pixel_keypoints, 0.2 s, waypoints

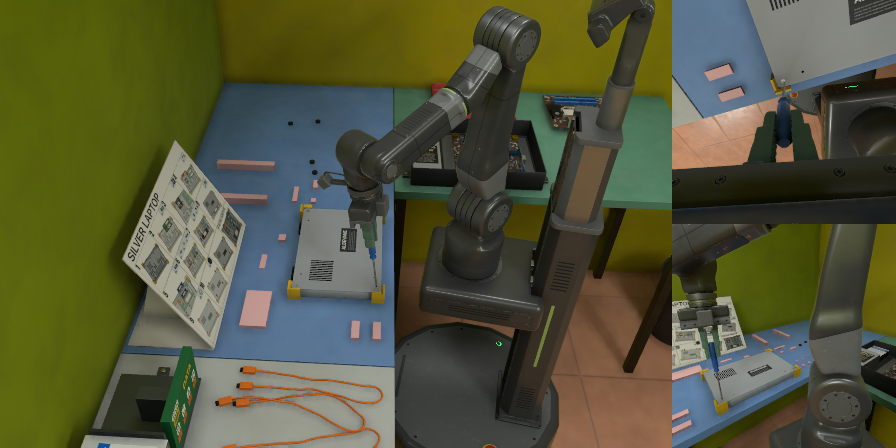R 76 33 1470, 13 78 61, 28 -62 73, 13. Base. Camera 1151, 0 -76 -65

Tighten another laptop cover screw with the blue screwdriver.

R528457500533528502535518498 B500500500
